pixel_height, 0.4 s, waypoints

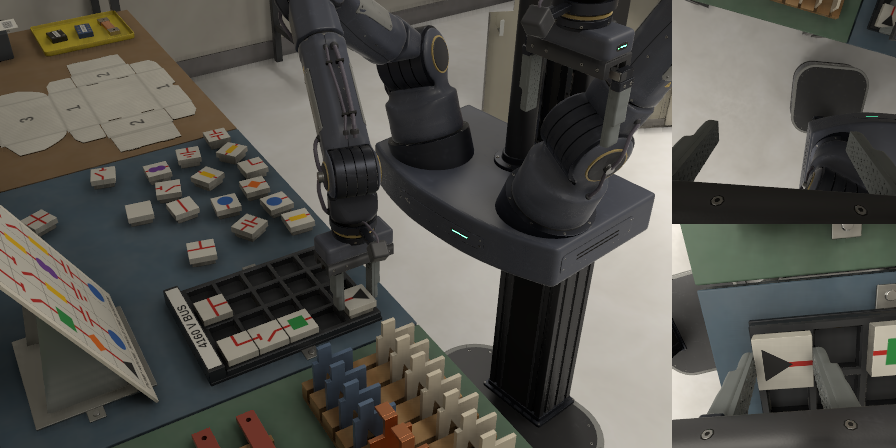R 2 808 959, 0 100 0, -89 0 -46, 47. L 262 456 860, 0 100 0, -60 0 80, 110. Base. Camera 850, -2 57 82, 100 4 0

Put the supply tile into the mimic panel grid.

R354298034500500500513 L567116395500500500500 B500500500
